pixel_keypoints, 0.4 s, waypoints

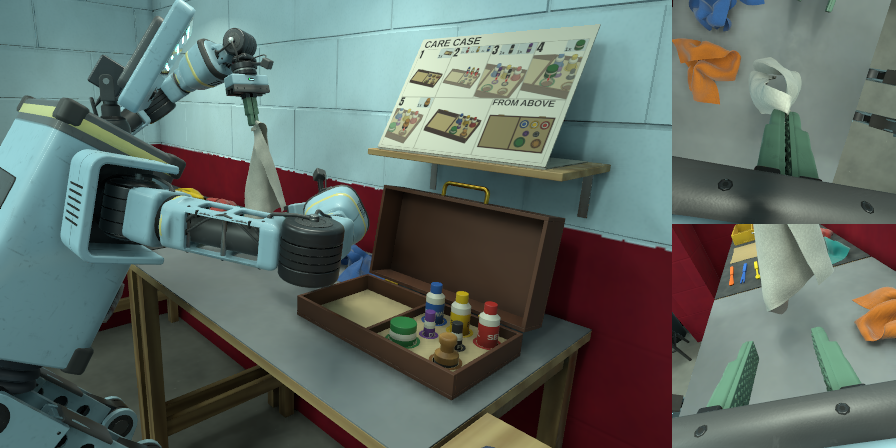R -117 -18 1207, -58 9 81, 80 -14 59, 51. L -225 -279 1312, 16 99 6, -74 16 -66, 2. Base. Camera 477, 3 -97 -25

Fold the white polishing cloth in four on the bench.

L409280500415346502419345498
